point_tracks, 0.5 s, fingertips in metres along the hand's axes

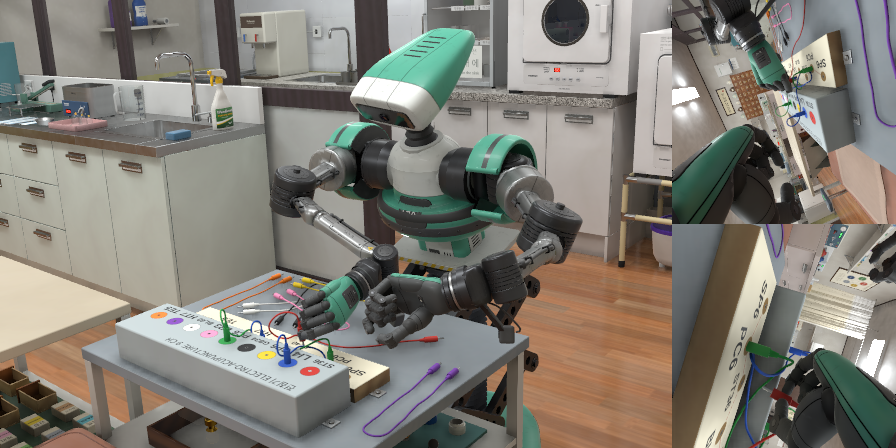R -74 199 1434, -89 43 12, -2 22 -98, 0, tips 20 36 106, 19 56 108, 7 45 62, -10 43 56, -22 42 51. L 50 171 1185, -80 55 -22, 41 24 -88, 12, tips 17 -28 107, 17 -66 108, 6 -43 74, -10 -40 66, -22 -40 59. Base. Camera 676, -5 -96 -28
0: (353.6, 304.1, 1.420)
1: (295.1, 329.9, 1.443)
2: (294.3, 333.7, 1.424)
3 thumb: (0.020, 0.036, 0.106)
4 index: (0.019, 0.056, 0.108)
5 middle: (0.007, 0.045, 0.062)
6 ring: (-0.010, 0.043, 0.056)
7 little: (-0.022, 0.042, 0.051)
10: (430.0, 291.0, 1.211)
11: (372.9, 340.4, 1.170)
12: (363.6, 332.7, 1.199)
13 thumb: (0.017, -0.028, 0.107)
14 index: (0.017, -0.066, 0.108)
15 middle: (0.006, -0.043, 0.074)
16 ring: (-0.010, -0.040, 0.066)
17 little: (-0.022, -0.040, 0.059)
base: (0.000, 0.000, 0.000)

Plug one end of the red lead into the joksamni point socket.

0: (352.8, 310.9, 1.422)
1: (294.2, 336.2, 1.445)
2: (293.4, 340.1, 1.425)
3 thumb: (0.019, 0.042, 0.103)
4 index: (0.020, 0.050, 0.104)
5 middle: (0.007, 0.045, 0.063)
7 little: (-0.021, 0.041, 0.051)
10: (430.1, 290.6, 1.211)
11: (373.0, 339.9, 1.170)
12: (363.5, 332.1, 1.199)
15 middle: (0.006, -0.044, 0.073)
17 little: (-0.021, -0.040, 0.059)
